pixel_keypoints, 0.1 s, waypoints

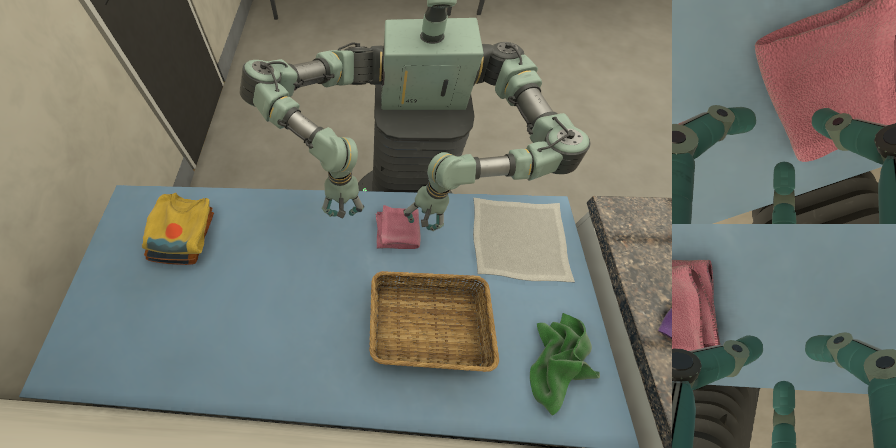R 21 -47 1042, 7 49 87, -86 -41 30, 37, tips 0 -26 146, 23 13 146, -23 13 146. L 264 -17 1096, -6 49 87, -99 9 -11, 48, tips 0 32 147, 28 -16 147, -28 -16 147. Base. Camera 1835, -7 -49 -87

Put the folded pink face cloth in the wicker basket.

R504438500516480498497466502t500500500i500500500m500500500 L596461506575491507594493504t500500500i500500500m500500500 B500500500
